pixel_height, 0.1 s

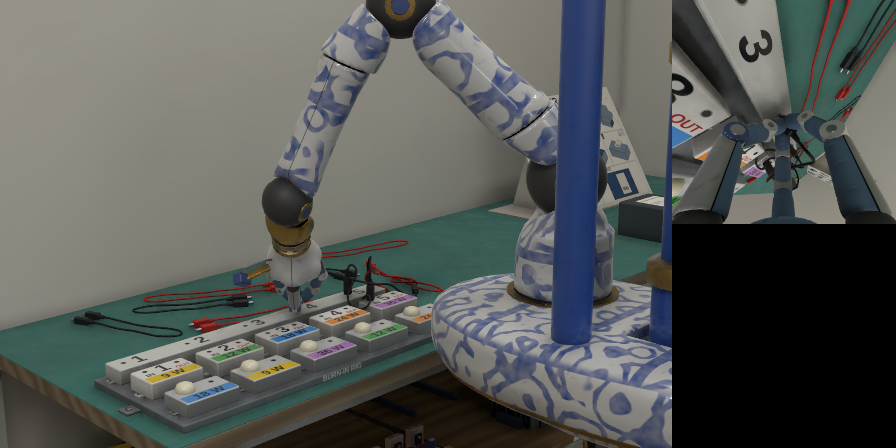R -72 538 1665, 2 79 62, 4 -62 78, 3, tips 0 -5 143, 11 3 145, -11 4 145. Base. Camera 599, 0 24 97, 100 2 0

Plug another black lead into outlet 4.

R297301052500500500509t500503499i469492477m530491478 B500500500
